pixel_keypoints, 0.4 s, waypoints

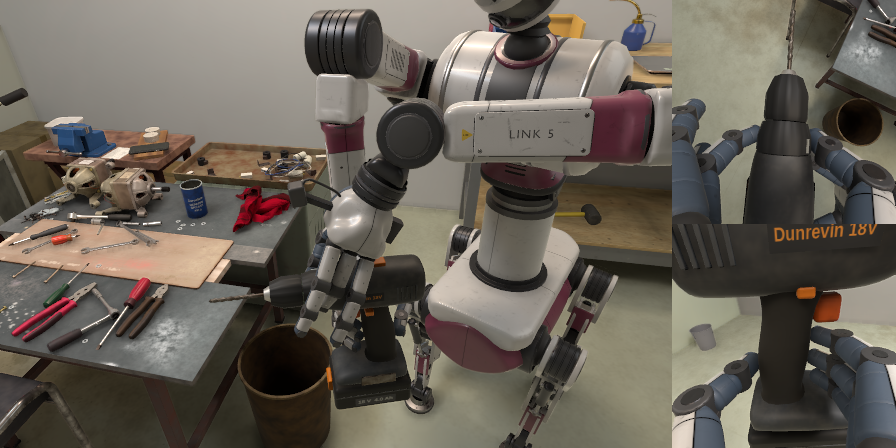R 59 151 653, 13 61 -78, -99 10 -9, 42, tips 0 -31 145, 23 32 147, 0 29 146, -23 32 146. L -27 82 588, -48 78 41, -13 -52 84, 39, tips 0 29 144, 23 -79 144, 0 -27 146, -23 -79 145. Camera 1319, -4 -85 -53

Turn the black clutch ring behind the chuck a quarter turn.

R526566499556647498524653499t500527490i500483496m500486496r500484496 L521467553477579496481598509t500473490i500500500m500540481r500500500
